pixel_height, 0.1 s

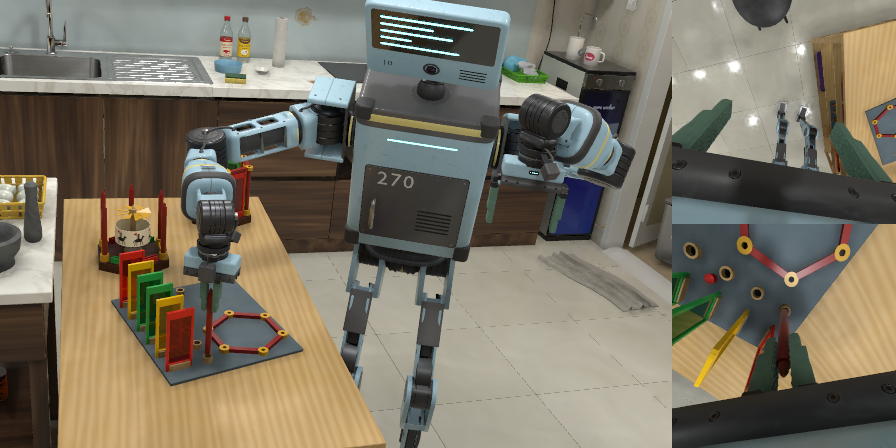R -176 872 1472, 0 100 0, 98 0 -17, 13. L 422 566 1380, 0 100 0, -99 0 15, 110. Base. Camera 1025, 5 41 91, 99 -11 0

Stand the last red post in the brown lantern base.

R205290175500498499494 L520219460 B500500500
